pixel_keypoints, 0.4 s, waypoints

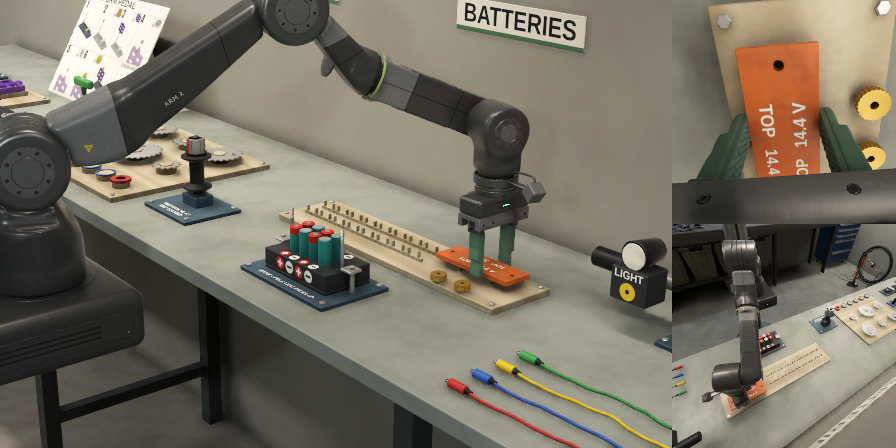R 246 65 1778, -1 94 33, -78 20 -59, 53. Camera 693, 1 -94 -34

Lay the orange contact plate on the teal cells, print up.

R573384488584489486556499490
